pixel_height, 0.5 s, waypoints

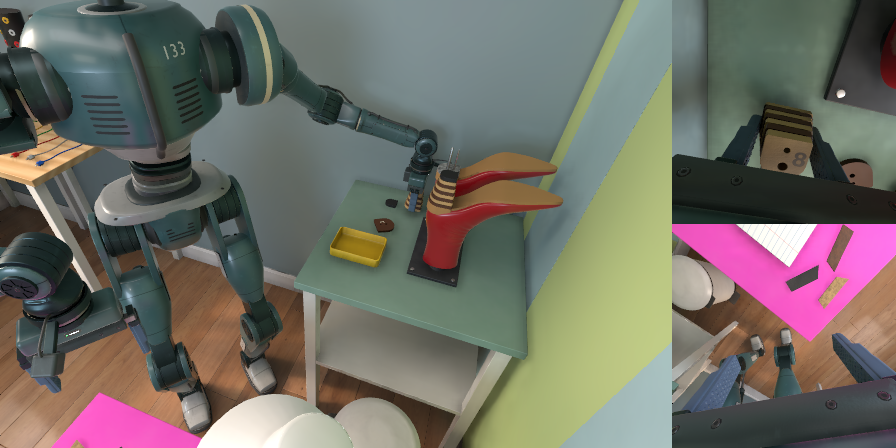R -335 531 299, 0 100 0, -84 0 -54, 110. L 272 702 962, 0 100 1, -35 1 -94, 54. Base. Camera 731, 2 64 77, 100 -3 0

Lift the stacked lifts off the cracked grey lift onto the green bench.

R100362200 L412205014500500500490 B500500500
